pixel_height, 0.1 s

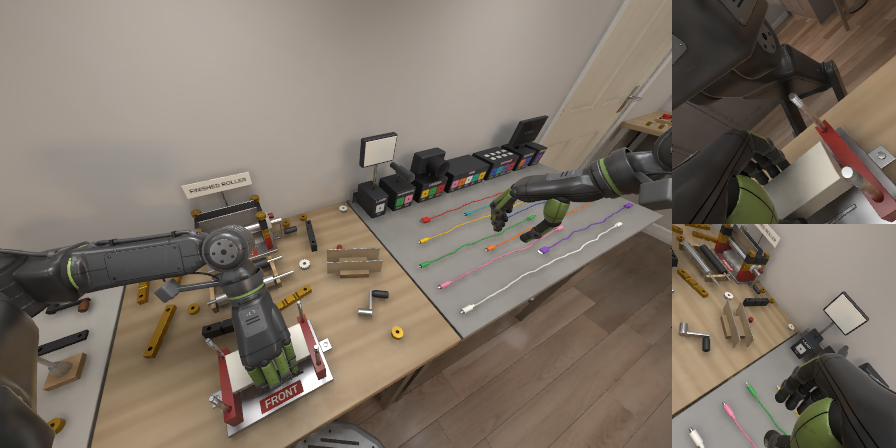R 340 309 322, 0 100 1, -71 -1 70, 30, tips 15 24 124, 21 69 125, 4 69 125, -12 69 122, -28 71 109. L -128 468 149, 5 100 2, -41 0 91, 50, tips 16 -13 124, 21 -79 125, 4 -79 125, -13 -78 121, -28 -90 109. Base. Camera 545, 0 67 74, 100 0 0

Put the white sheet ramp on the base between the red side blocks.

R512229237500500500499t500499500m500500500l500499500 L266359073500500500485t500486498i500508499m500505499r500501500l500500500 B500500500
